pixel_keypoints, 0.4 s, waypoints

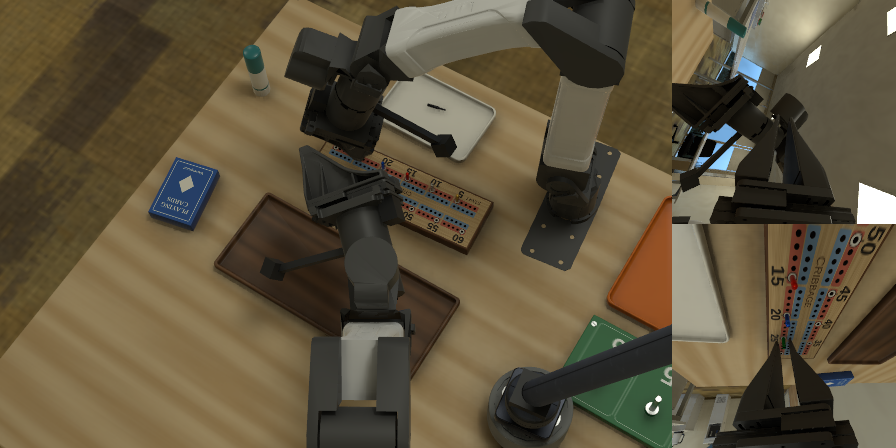R 33 -99 1431, -25 36 90, -22 88 -42, 13. L -33 -81 1262, -23 -93 27, -38 -16 -91, 13. Camera 2055, -9 -44 -89

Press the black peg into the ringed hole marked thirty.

R566284494544333494539359496 L493526519472387529493394522
